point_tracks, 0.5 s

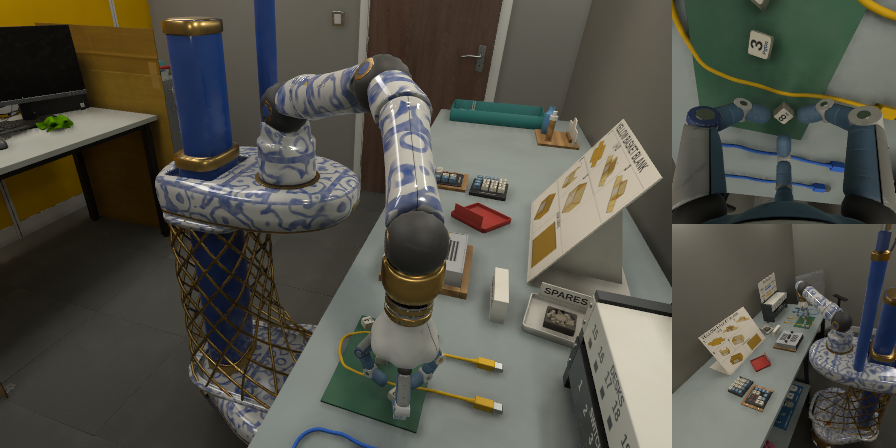R 88 241 610, -2 87 49, 82 29 -50, 34, tips 0 -25 133, 22 13 133, -22 12 133. Base. Camera 521, 2 -88 -48
0: (404.4, 328.1, 0.552)
1: (379.9, 382.1, 0.624)
2: (413.5, 400.5, 0.597)
3: (0.000, -0.025, 0.133)
4: (0.022, 0.013, 0.133)
5: (-0.022, 0.012, 0.133)
base: (0.000, 0.000, 0.000)

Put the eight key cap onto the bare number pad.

0: (404.4, 329.9, 0.555)
1: (380.5, 384.0, 0.626)
2: (413.2, 401.9, 0.599)
3: (0.000, -0.022, 0.133)
4: (0.019, 0.011, 0.133)
5: (-0.020, 0.012, 0.133)
